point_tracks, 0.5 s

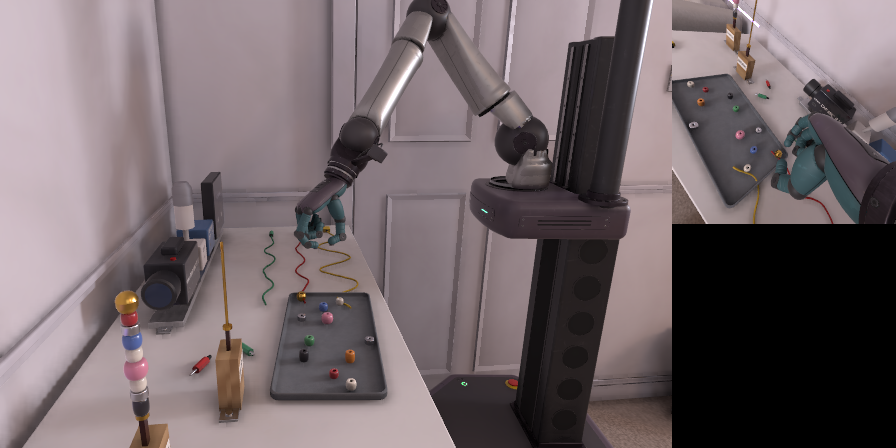R -25 48 872, 10 99 13, -87 15 -47, 11, tips 17 28 106, 18 65 108, 6 43 74, -10 41 66, -21 39 60. Base. Camera 401, 0 -96 -28
0: (315.7, 185.4, 0.857)
1: (329.2, 246.7, 0.879)
2: (314.9, 249.5, 0.865)
3: (0.017, 0.028, 0.106)
4: (0.018, 0.065, 0.108)
5: (0.006, 0.043, 0.074)
6: (-0.010, 0.041, 0.066)
7: (-0.021, 0.039, 0.060)
base: (0.000, 0.000, 0.000)

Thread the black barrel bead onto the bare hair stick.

0: (295.2, 212.7, 0.777)
1: (320.5, 278.9, 0.781)
2: (305.5, 283.6, 0.762)
4: (0.017, 0.066, 0.108)
5: (0.006, 0.044, 0.074)
